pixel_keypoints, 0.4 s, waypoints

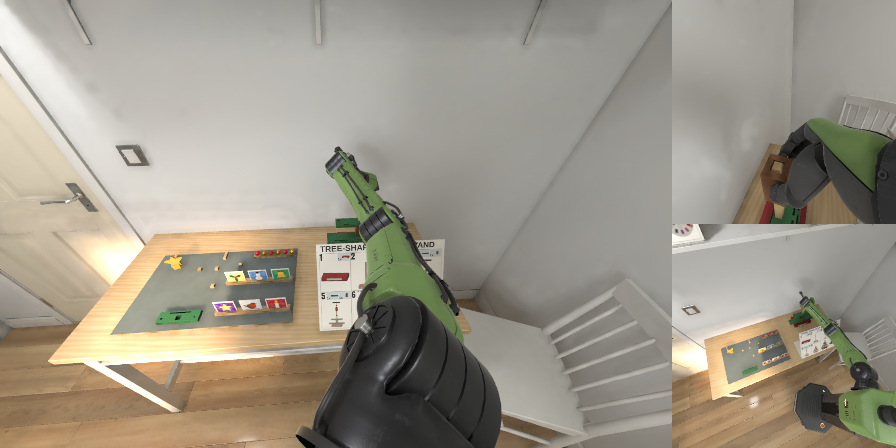R 108 -136 886, -2 32 95, 100 -2 3, 31, tips 16 23 124, 23 69 125, 7 69 125, -10 43 56. Base. Head -60 39. Camera 762, 0 -78 -63

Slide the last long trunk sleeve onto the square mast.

R530439531521461527529460526t500520495i499491498m499490497r500500500 B500500500 E500500
